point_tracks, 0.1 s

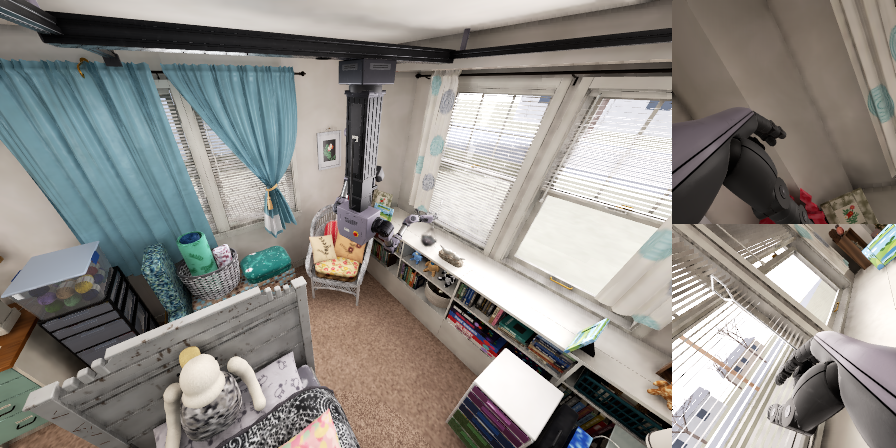R 868 -94 2004, 68 -40 61, 73 36 -58, 21, tips 15 27 125, 22 66 126, 5 59 101, -11 52 120, -30 56 110. L 254 -720 2038, 40 64 66, -52 75 -41, 96, tips 15 12 123, 26 -105 124, 5 -106 125, -16 -106 122, -40 -102 103. Base. Camera 1318, 0 -84 -54
0: (426.3, 217.7, 1.930)
1: (429.8, 211.8, 2.016)
2: (434.3, 213.3, 1.992)
3: (0.015, 0.027, 0.125)
4: (0.022, 0.066, 0.126)
5: (0.005, 0.059, 0.101)
6: (-0.011, 0.052, 0.120)
7: (-0.030, 0.056, 0.110)
10: (358.6, 131.9, 1.959)
11: (359.9, 147.8, 2.014)
12: (365.9, 140.1, 2.062)
13: (0.015, 0.012, 0.123)
14: (0.026, -0.105, 0.124)
15: (0.005, -0.106, 0.125)
16: (-0.016, -0.106, 0.122)
17: (-0.040, -0.102, 0.103)
base: (0.000, 0.000, 0.000)

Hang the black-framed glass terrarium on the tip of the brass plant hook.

0: (426.6, 216.3, 1.923)
1: (430.2, 210.5, 2.009)
2: (434.7, 212.0, 1.985)
4: (0.023, 0.072, 0.126)
5: (0.005, 0.052, 0.093)
6: (-0.012, 0.056, 0.121)
10: (358.7, 131.9, 1.958)
11: (359.9, 147.8, 2.014)
12: (365.9, 140.0, 2.062)
